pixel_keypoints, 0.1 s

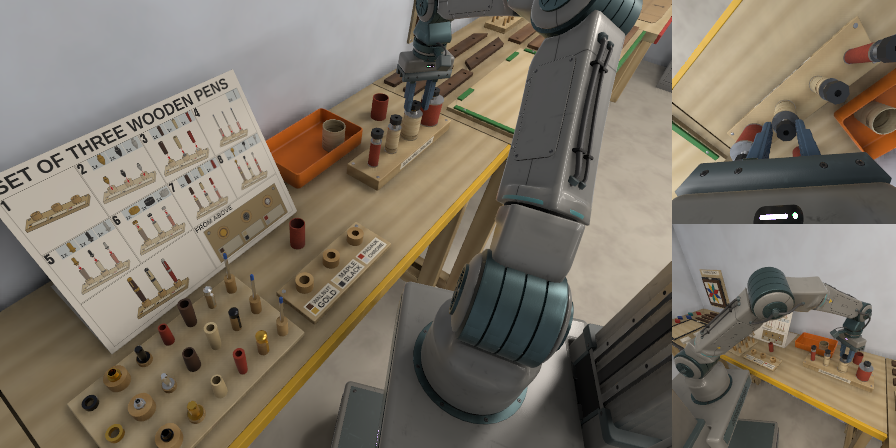R 188 -279 979, -5 68 73, -97 15 -21, 33. Base. Camera 1495, 5 -68 -73

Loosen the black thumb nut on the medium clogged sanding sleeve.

R589246500590319500567322499
